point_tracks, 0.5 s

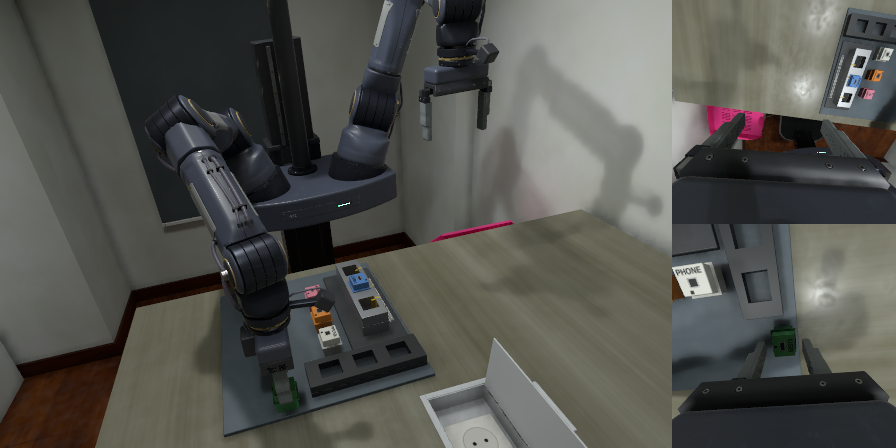R -85 251 686, 11 88 46, 21 43 -88, 52. L 236 -190 849, 11 88 46, -95 22 -21, 110. Base. Camera 586, -11 -88 -46
0: (268.4, 321.3, 0.631)
1: (279.4, 363.4, 0.718)
2: (284.1, 397.2, 0.655)
10: (455.3, 63.6, 0.794)
11: (424.2, 133.3, 0.835)
12: (482.8, 121.6, 0.862)
base: (0.000, 0.000, 0.000)

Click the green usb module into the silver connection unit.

0: (269.5, 327.1, 0.636)
1: (280.6, 370.5, 0.718)
2: (284.7, 399.7, 0.664)
